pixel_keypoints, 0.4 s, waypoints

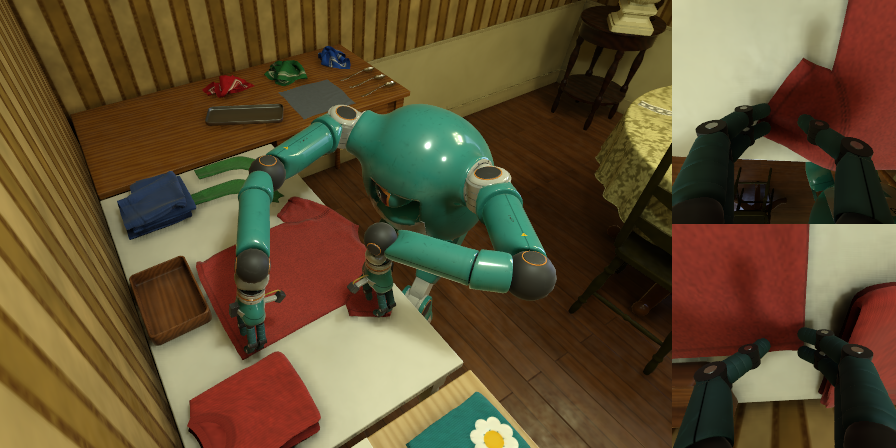R -209 270 1038, -16 78 60, 53 58 -62, 30, tips 0 -24 145, 12 23 147, -12 23 146. L 98 197 1107, 1 70 71, -53 -60 60, 30, tips 0 24 146, 12 -23 147, -12 -23 147. Base. Camera 958, -1 -71 -71

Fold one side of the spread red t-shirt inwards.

R412625512407664513417689508t500500500i500499500m500500500 L540579514531610515544634511t500500500i500501500m500500500 B500500500
